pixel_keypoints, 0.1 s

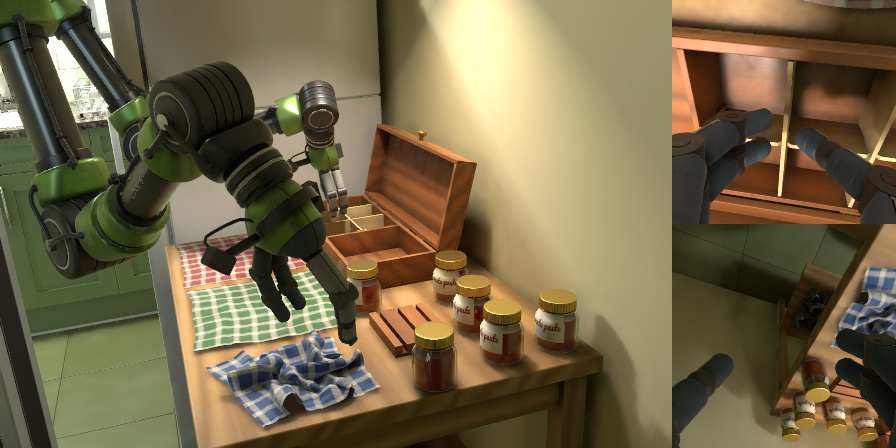R -20 93 679, 26 84 47, -66 -20 72, 72, tips 0 -45 145, 12 44 147, -12 44 147. L -1 -36 1431, 23 94 26, -26 -20 95, 16, tips 0 17 145, 12 -16 146, -12 -16 147. Base. Camera 522, -7 -94 -33

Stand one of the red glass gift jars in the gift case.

R449480526511646528455610520t500500500i500499500m500499500 L483391499494470503499475498t500502500i500497500m500499500 B500500500
